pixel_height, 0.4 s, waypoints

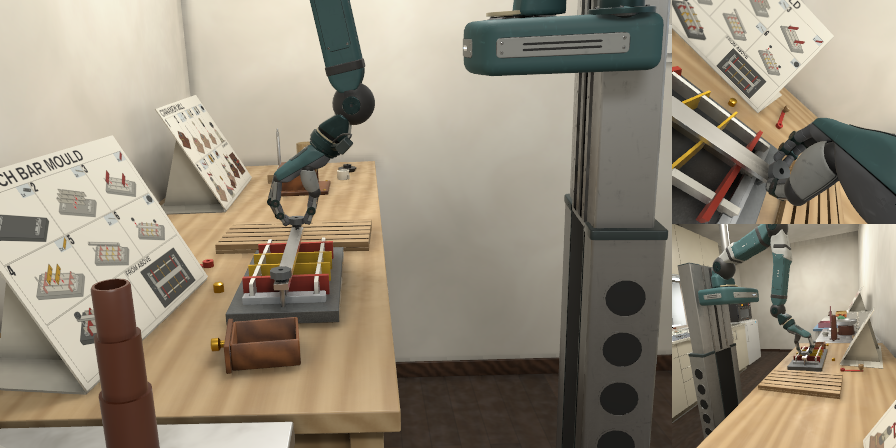R -90 322 1255, -1 100 0, -99 -1 14, 24, tips 15 27 124, 24 65 125, 7 67 125. Base. Camera 412, -1 26 97, 100 5 0

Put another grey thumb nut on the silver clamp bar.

R295219086500500500485t501513497i499494498m500493498 B500500500
